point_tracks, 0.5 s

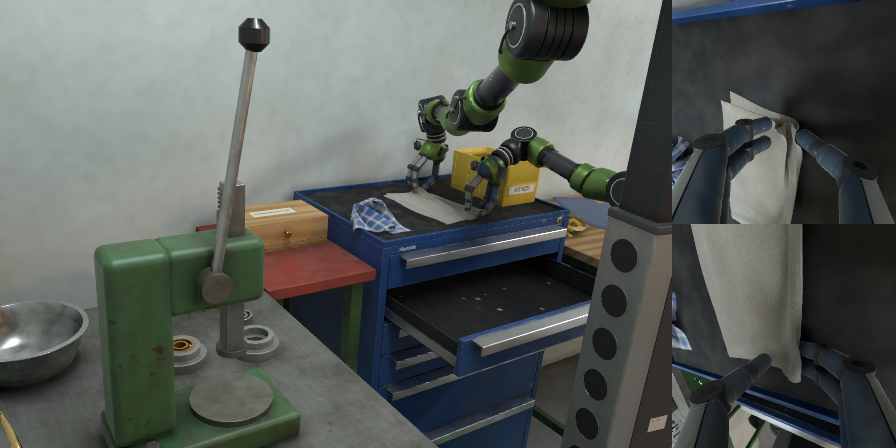R 384 -44 1739, -41 91 8, 74 29 60, 27, tips 0 -23 146, 12 21 146, -12 21 146. L 256 -120 1932, -39 91 9, 76 26 60, 26, tips 0 22 146, 12 -21 147, -12 -21 147. Base. Camera 1489, 6 -94 -33
0: (491.7, 167.6, 1.729)
1: (467.8, 204.5, 1.725)
2: (478.1, 209.5, 1.753)
3: (0.000, -0.023, 0.146)
4: (0.012, 0.021, 0.146)
5: (-0.012, 0.021, 0.146)
10: (433.6, 148.1, 1.921)
11: (422.8, 186.3, 1.946)
12: (412.7, 181.8, 1.918)
13: (0.000, 0.022, 0.146)
14: (0.012, -0.021, 0.147)
15: (-0.012, -0.021, 0.147)
base: (0.000, 0.000, 0.000)

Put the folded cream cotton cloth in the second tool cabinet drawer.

0: (496.0, 150.4, 1.714)
1: (470.1, 187.8, 1.709)
2: (487.2, 194.2, 1.754)
3: (0.000, -0.036, 0.146)
4: (0.012, 0.036, 0.146)
5: (-0.012, 0.035, 0.146)
10: (436.4, 132.6, 1.903)
11: (431.1, 172.4, 1.946)
12: (414.0, 167.2, 1.902)
13: (0.000, 0.036, 0.146)
14: (0.012, -0.035, 0.147)
15: (-0.012, -0.036, 0.147)
